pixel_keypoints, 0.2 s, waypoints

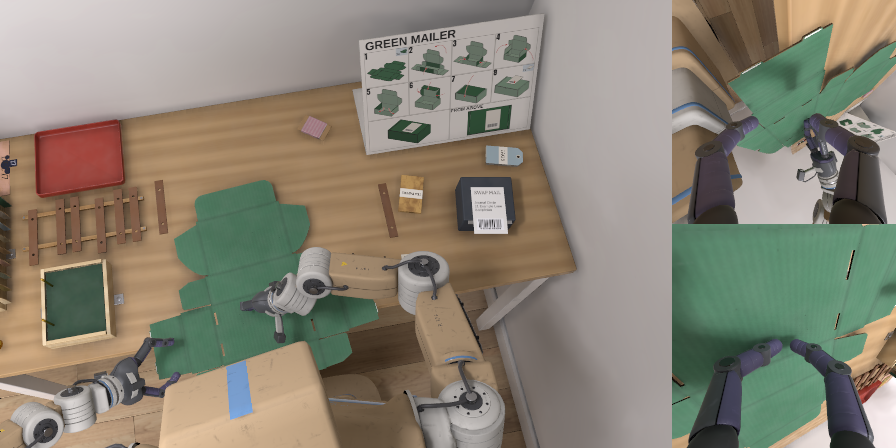R -178 188 1442, -43 22 87, -90 -2 -44, 8, tips 0 -10 144, 0 15 147. L -352 291 1368, 54 -21 81, -12 -98 -17, 60, tips 0 39 146, 0 -38 146. Base. Camera 1438, 0 -35 -94

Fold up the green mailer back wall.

R439615503429624504413625501t500488505i500500500 L294757502336697502341745502t500499500i500501501 B500500500
